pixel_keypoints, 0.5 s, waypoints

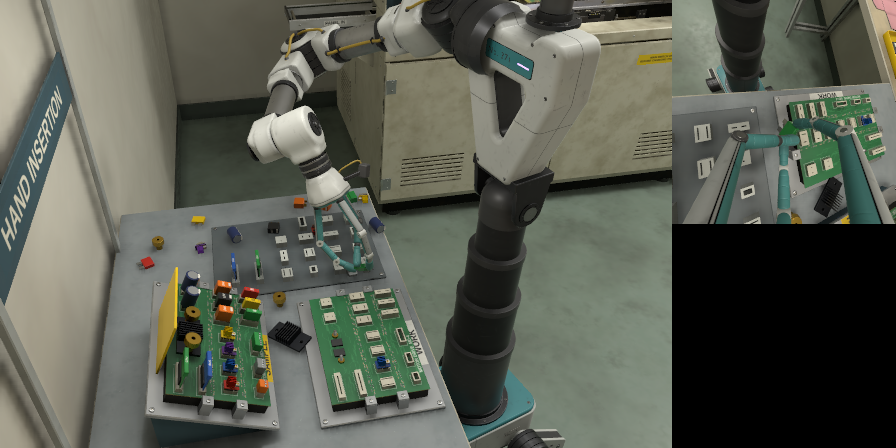R 53 76 1238, 42 86 29, -46 47 -75, 29, tips 0 19 187, 19 12 201, -18 10 201. Base. Camera 892, -1 -79 -61

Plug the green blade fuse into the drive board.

R514484489535565474532573479t500500500i487499497m513499497
